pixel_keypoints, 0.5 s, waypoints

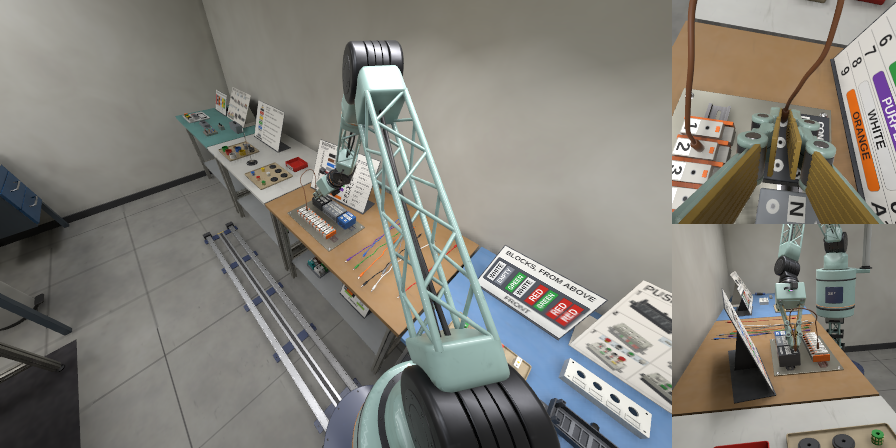R -104 -164 1271, -42 18 89, 75 -48 45, 8. Base. Head -20 44. Camera 861, 0 -72 -70

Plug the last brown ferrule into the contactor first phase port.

R489449509480460511482459505 B500500500
